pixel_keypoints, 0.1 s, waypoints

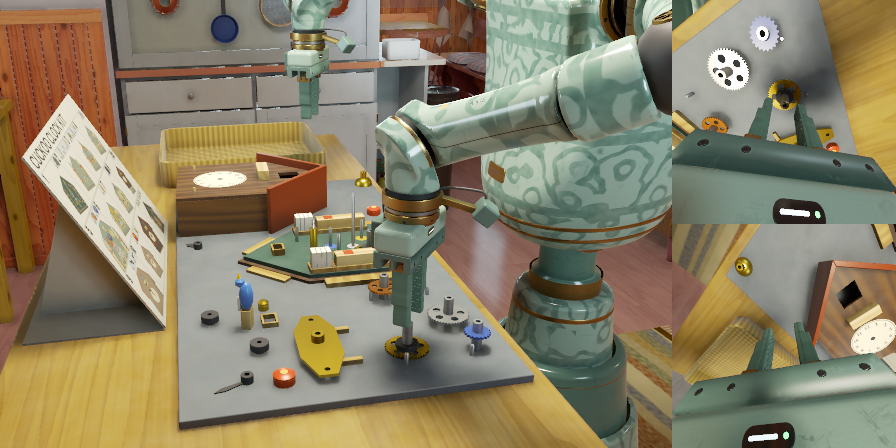R -52 -223 1391, 0 93 37, -31 35 -89, 29. L 88 103 859, 1 93 36, -47 32 -82, 31. Base. Camera 475, -1 -93 -36

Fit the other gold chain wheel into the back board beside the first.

R472237499477326499469334499 L574511508563660509578633508 B500500500
